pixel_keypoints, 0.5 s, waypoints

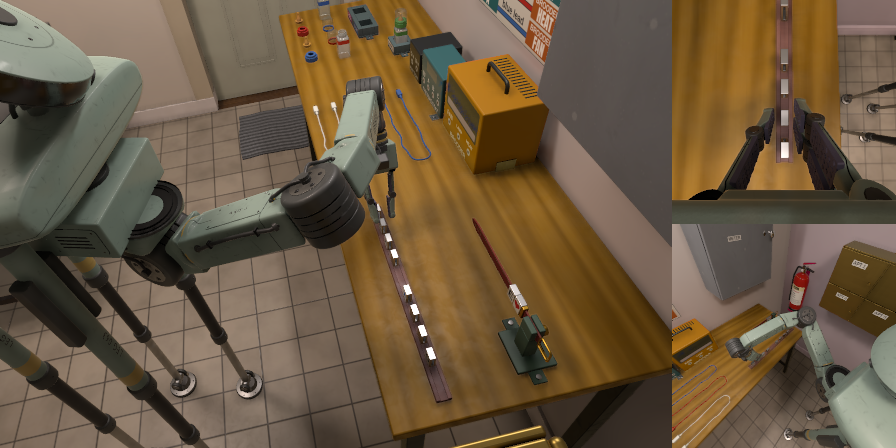R 101 -29 1026, 17 92 35, -98 20 -6, 25. Base. Camera 1662, -9 -66 -75

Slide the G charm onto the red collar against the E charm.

R537414521550491520541493521
